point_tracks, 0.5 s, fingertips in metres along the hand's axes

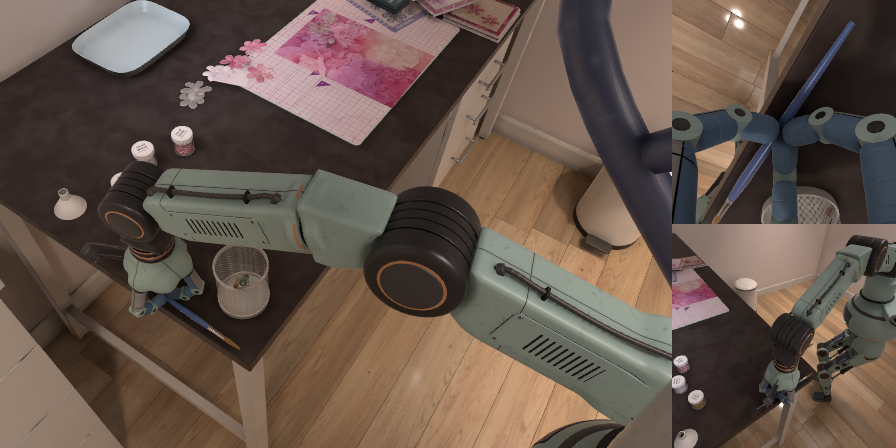R -264 112 898, -11 56 82, 55 -66 52, 3, tips 0 -13 132, 7 4 133, -7 5 133. Camera 1685, 8 -58 -81
0: (155.3, 255.8, 0.799)
1: (161.2, 300.1, 0.892)
2: (171.7, 289.3, 0.904)
3 thumb: (0.000, -0.013, 0.132)
4 index: (0.007, 0.004, 0.133)
5 middle: (-0.007, 0.005, 0.133)

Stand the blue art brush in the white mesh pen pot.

0: (159.7, 250.7, 0.707)
1: (143.4, 292.0, 0.797)
2: (150.1, 280.1, 0.809)
3 thumb: (0.000, -0.009, 0.130)
4 index: (0.003, 0.002, 0.129)
5 middle: (-0.003, 0.002, 0.129)
